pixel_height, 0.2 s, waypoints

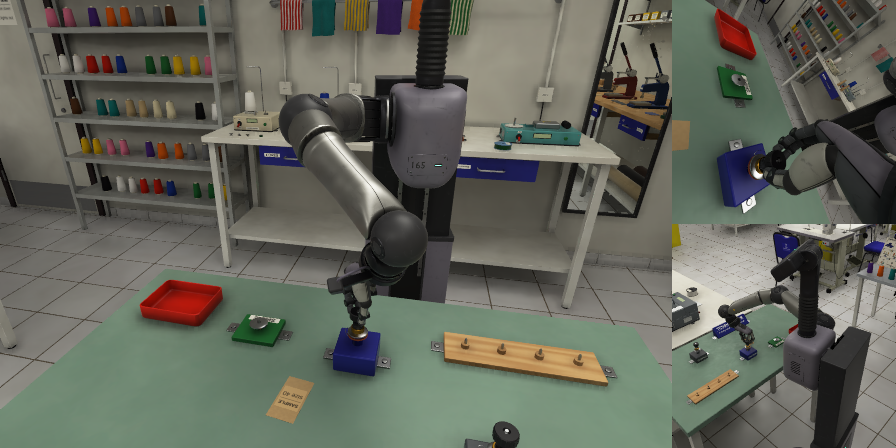R 36 403 539, 0 100 0, -32 0 95, 20, tips 14 22 104, 20 55 105, 5 55 105, -9 35 48. Base. Camera 501, 0 42 91, 100 0 0

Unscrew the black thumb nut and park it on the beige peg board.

R357311099500424500485t500509498i499494498m500495498r500501499 B500500500
